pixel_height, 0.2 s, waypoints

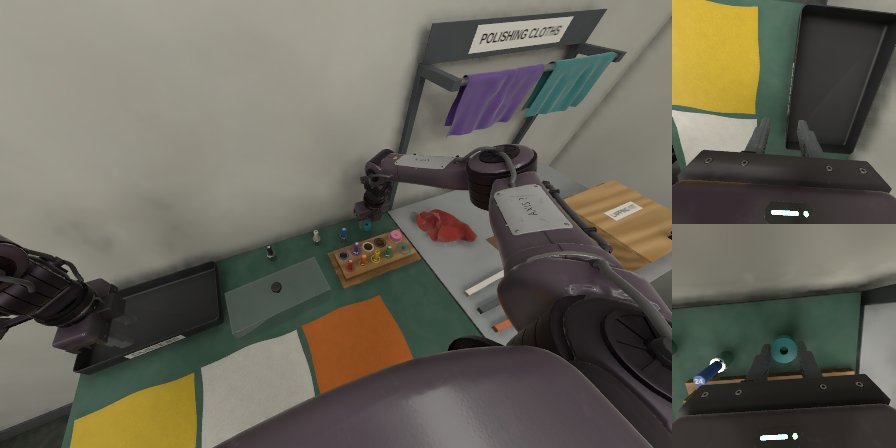R 116 646 563, -5 99 13, 92 0 38, 37. L -438 511 148, 0 100 0, -39 0 92, 39. Base. Camera 683, 0 76 66, 100 0 0

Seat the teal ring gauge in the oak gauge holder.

R367217067500499500464 L125330172500500500500 B500500500
